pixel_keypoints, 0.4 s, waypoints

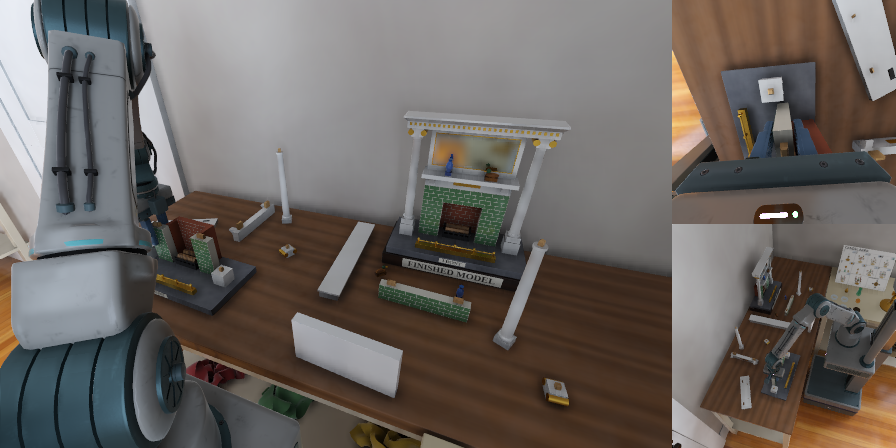R -442 31 807, 1 85 53, 41 -48 78, 28. Base. Camera 525, -2 -85 -52

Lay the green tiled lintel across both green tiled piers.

R306443488314515489330502489 B500500500
